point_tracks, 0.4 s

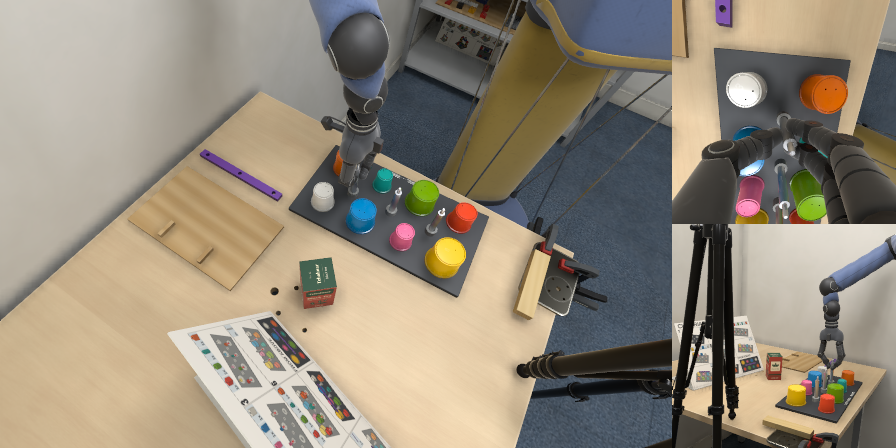R 47 -120 852, -2 42 91, 49 -79 37, 1, tips 0 -12 176, 15 11 178, -15 10 178. Base. Camera 783, 7 -49 -87
0: (358.2, 141.4, 0.743)
1: (352.4, 176.0, 0.848)
2: (356.5, 169.6, 0.856)
3: (0.000, -0.012, 0.176)
4: (0.015, 0.011, 0.178)
5: (-0.015, 0.010, 0.178)
base: (0.000, 0.000, 0.000)

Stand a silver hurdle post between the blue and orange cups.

0: (357.6, 144.8, 0.752)
1: (352.1, 178.5, 0.857)
2: (356.0, 172.4, 0.865)
3: (0.000, -0.006, 0.173)
4: (0.015, 0.006, 0.176)
5: (-0.015, 0.005, 0.176)
